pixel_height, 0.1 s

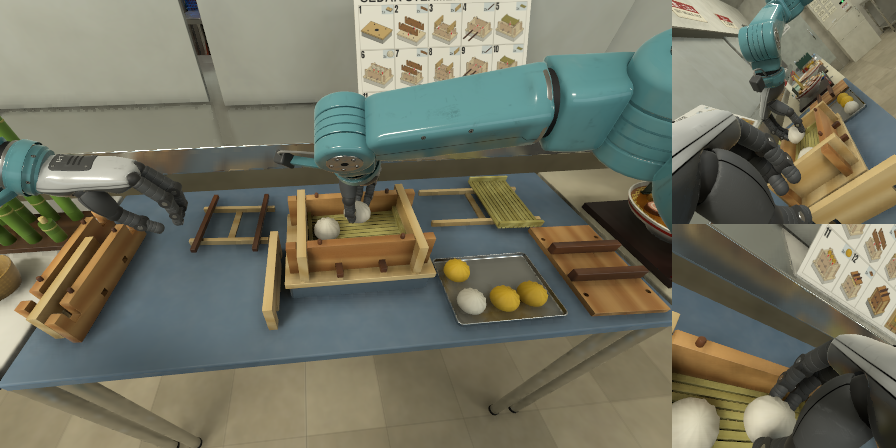R 39 347 394, 0 100 0, 42 0 91, 34, tips 15 22 124, 24 71 125, 6 71 125. L -250 289 301, 39 91 12, -88 41 -26, 20, tips 15 -29 124, 23 -64 125, 7 -64 126. Base. Head -5 45. Camera 496, 0 70 71, 100 0 0

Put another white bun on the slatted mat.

R356207149501500500485t500508498i500498499m500495499 L165219206500500500499i500500500m500500500 B500500500 E500500
